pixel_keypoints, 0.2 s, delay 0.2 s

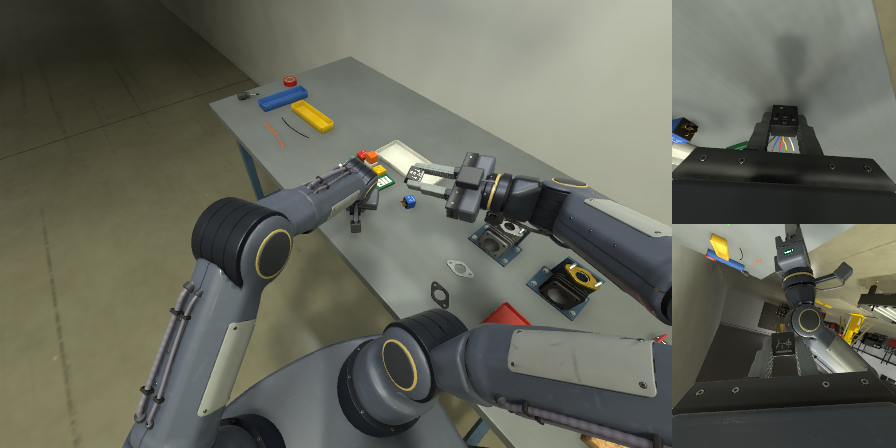R 158 -91 529, -81 -29 51, -43 89 -17, 27. L 57 -48 794, 6 21 98, -99 -11 8, 32. Camera 628, 0 -60 -80

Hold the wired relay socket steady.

R647449500581422496578435504 L520445473516466475522467478
